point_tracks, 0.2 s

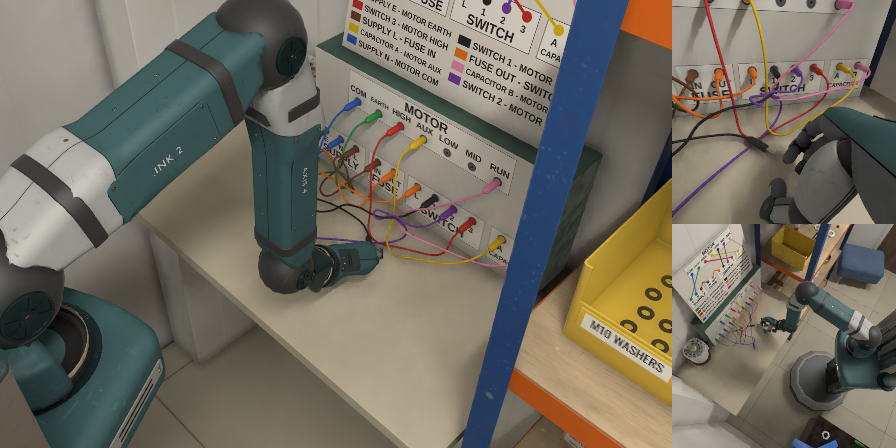R 18 62 1216, -11 15 98, 99 -10 13, 11, tips 17 29 107, 18 65 107, 6 44 75. Base. Camera 1717, 1 -72 -70
0: (355.8, 252.4, 1.098)
1: (336.6, 261.0, 1.214)
2: (354.7, 258.9, 1.218)
3: (0.017, 0.029, 0.107)
4: (0.018, 0.065, 0.107)
5: (0.006, 0.044, 0.075)
base: (0.000, 0.000, 0.000)

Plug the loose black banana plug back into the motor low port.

0: (370.4, 262.5, 1.092)
1: (352.6, 265.5, 1.211)
2: (370.9, 264.5, 1.213)
